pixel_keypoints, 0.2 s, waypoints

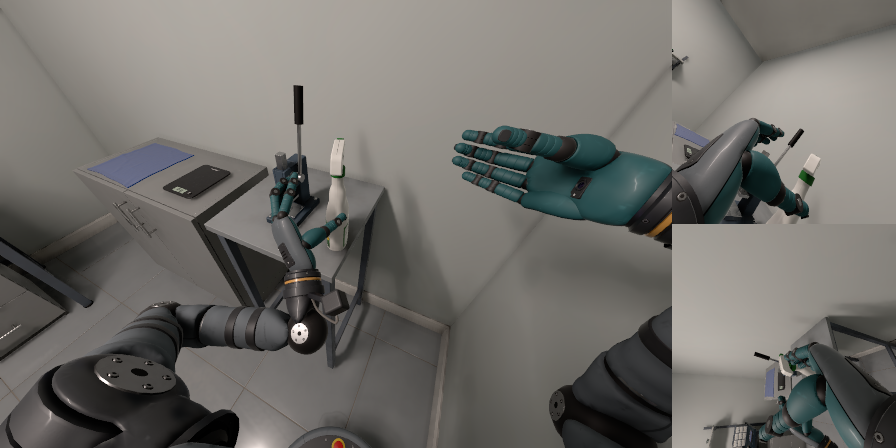R 165 -94 249, -93 -35 15, 26 -31 91, 96, tips 15 -12 123, 21 106 124, 4 106 125, -13 107 122, -28 104 102. L -36 -46 416, 42 -72 56, 78 60 18, 96, tips 15 12 123, 21 -104 125, 4 -107 125, -12 -107 122, -28 -104 102. Camera 470, 0 -73 -69

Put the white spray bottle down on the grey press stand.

done
